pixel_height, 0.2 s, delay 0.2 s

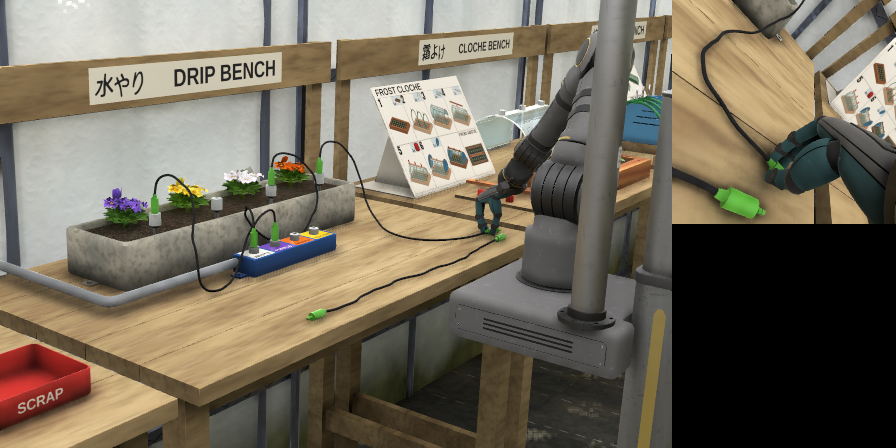R 353 567 2068, 4 100 2, -61 1 79, 8, tips 13 27 105, 20 47 106, 5 49 106. Base. Camera 580, 1 26 96, 100 -3 0

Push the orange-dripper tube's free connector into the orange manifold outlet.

R488227016500500500492t502521492i498490496m499490495 B500500500
